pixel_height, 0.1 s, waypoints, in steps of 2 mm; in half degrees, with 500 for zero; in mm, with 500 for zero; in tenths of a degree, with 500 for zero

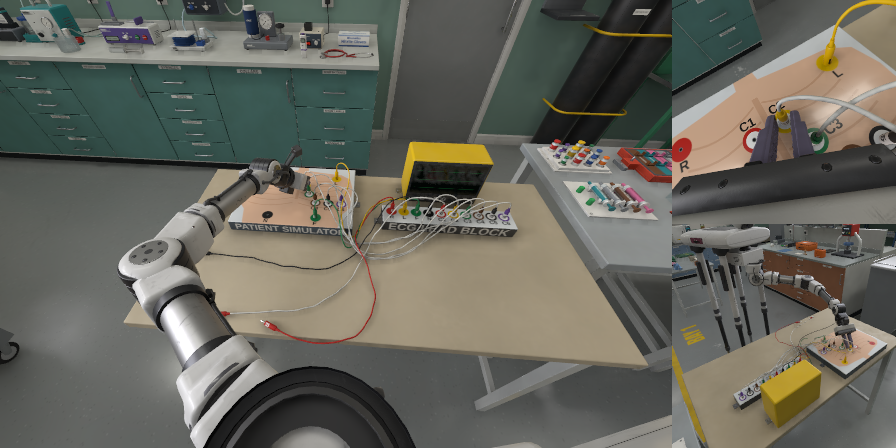R -109 582 723, 33 69 65, 90 -2 -44, 17. Base. Camera 1464, 0 74 68, 100 0 0

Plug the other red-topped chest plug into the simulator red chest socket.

R294178464493505504500
